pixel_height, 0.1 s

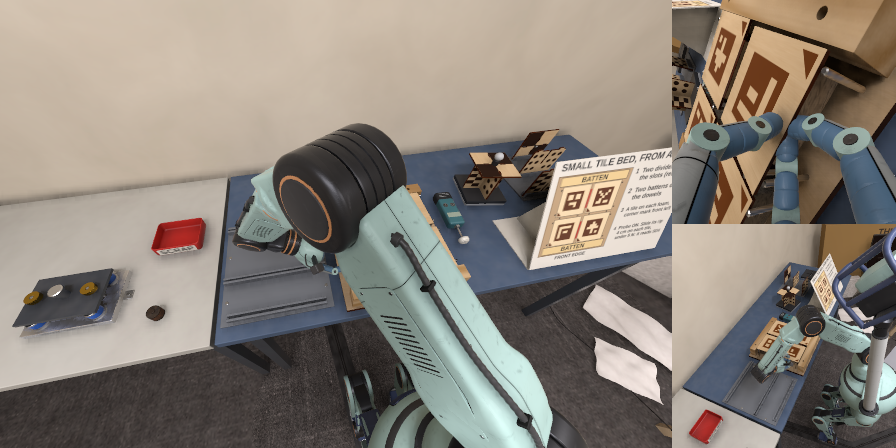R 38 559 313, 87 50 0, -50 87 -2, 2, tips 0 -10 146, 6 6 147, -6 6 147. Base. Head -12 53. Camera 627, 0 79 61, 100 0 0

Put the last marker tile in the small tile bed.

R349259061501500503498t500509496i490491493m510491492 B500500500 E499500
